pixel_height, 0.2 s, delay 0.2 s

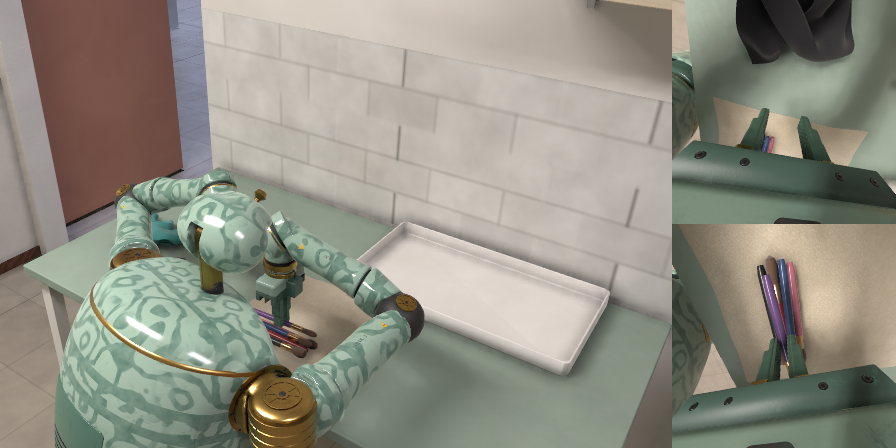R -93 904 1159, 0 100 0, 51 0 86, 11. L -231 881 1288, 0 100 1, 57 0 83, 41. Base. Camera 972, 1 50 87, 100 -2 0

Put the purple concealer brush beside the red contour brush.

R275321056500507500497 L223272091500500500499 B500500500
